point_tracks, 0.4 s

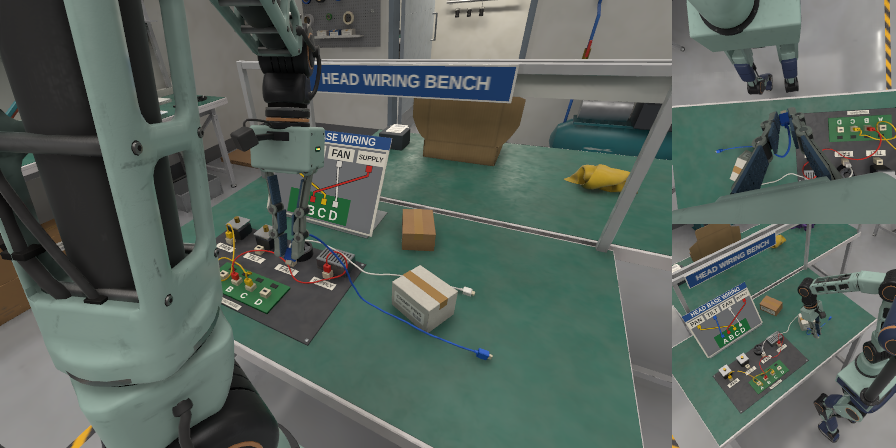R -76 32 527, -3 96 29, -94 -13 32, 17. Base. Camera 1408, -8 -82 -56
0: (287.4, 168.1, 0.492)
1: (298.5, 244.5, 0.522)
2: (278.2, 241.1, 0.533)
base: (0.000, 0.000, 0.000)

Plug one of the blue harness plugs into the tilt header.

0: (234.1, 177.3, 0.547)
1: (249.9, 239.1, 0.602)
2: (241.2, 236.9, 0.610)
